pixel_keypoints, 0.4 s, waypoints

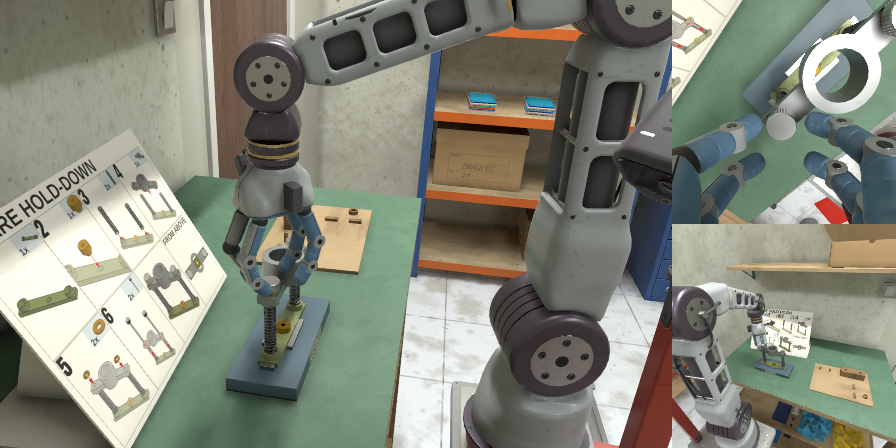R -77 63 742, -3 91 42, 81 -23 54, 33, tips 18 -25 147, 18 25 147, -18 24 147, -18 -24 147. Base. Camera 533, 3 -91 -42

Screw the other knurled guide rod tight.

R441442494425588487458563501t500500500i500500500m500501500r500500500 B500500500
